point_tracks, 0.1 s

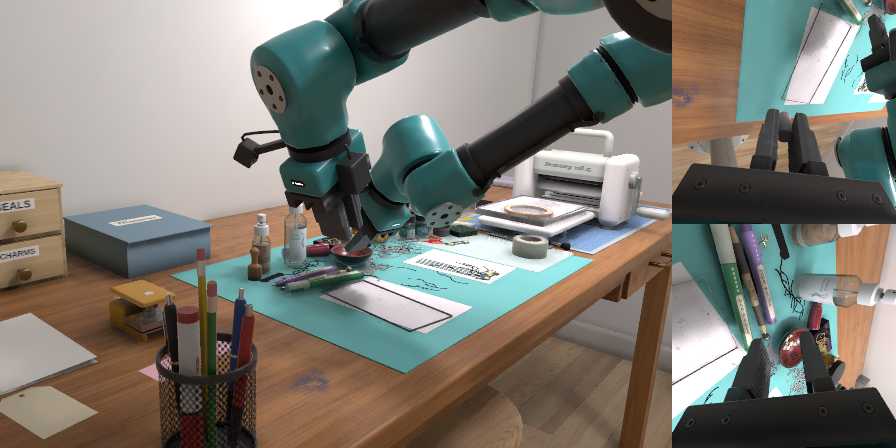R 23 14 944, -47 59 66, -48 -79 37, 33. L 6 -2 709, 22 79 57, 55 -58 60, 14. Camera 322, 3 -97 -24
0: (390.0, 183.4, 0.865)
1: (358.1, 245.3, 0.934)
2: (341.7, 218.6, 0.954)
10: (315.6, 132.2, 0.641)
11: (347.5, 213.1, 0.719)
12: (331.8, 229.7, 0.699)

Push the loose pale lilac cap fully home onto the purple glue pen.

0: (378.7, 192.2, 0.859)
1: (347.2, 253.2, 0.929)
2: (331.5, 227.1, 0.947)
10: (295.7, 103.5, 0.615)
11: (339.7, 181.8, 0.698)
12: (327.3, 198.3, 0.683)
